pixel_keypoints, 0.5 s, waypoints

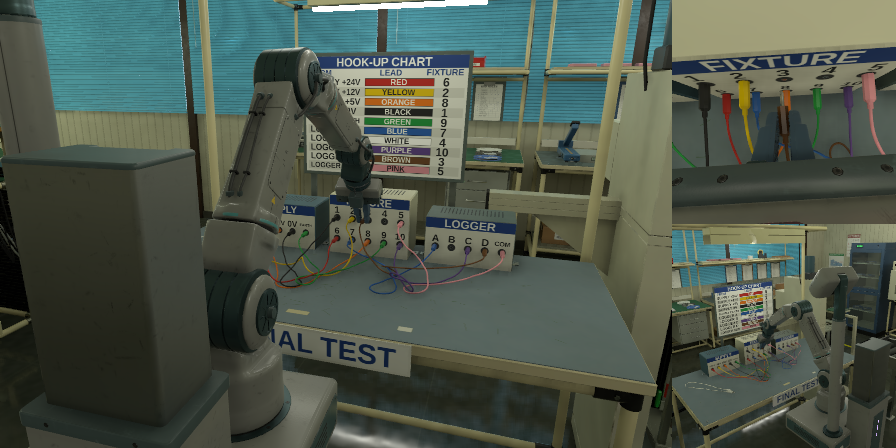R 71 -17 1284, 14 70 70, 96 8 -27, 10. Base. Camera 466, 0 -96 -28

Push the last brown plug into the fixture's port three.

R521444505522494504530495506 B500500500
